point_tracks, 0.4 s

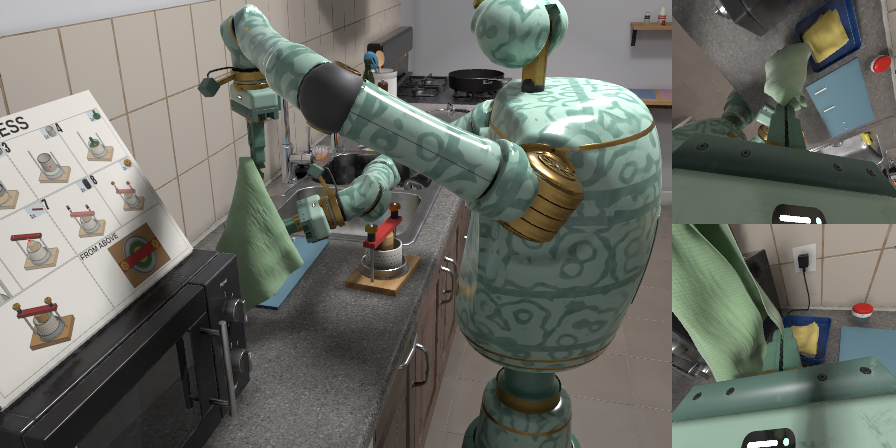R -135 21 1256, -94 34 2, -12 -39 91, 2. L -138 -122 1149, 3 92 39, -46 -33 83, 2. Base. Camera 726, -4 -92 -39
0: (323.5, 212.7, 1.254)
1: (265.3, 236.0, 1.246)
2: (265.1, 231.5, 1.266)
10: (251.4, 86.3, 1.103)
11: (254.6, 152.8, 1.158)
12: (259.0, 155.8, 1.141)
base: (0.000, 0.000, 0.000)

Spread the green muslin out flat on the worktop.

0: (323.5, 207.2, 1.266)
1: (267.4, 233.6, 1.252)
2: (266.3, 229.6, 1.270)
10: (250.5, 87.7, 1.103)
11: (254.7, 154.1, 1.158)
12: (257.3, 157.1, 1.140)
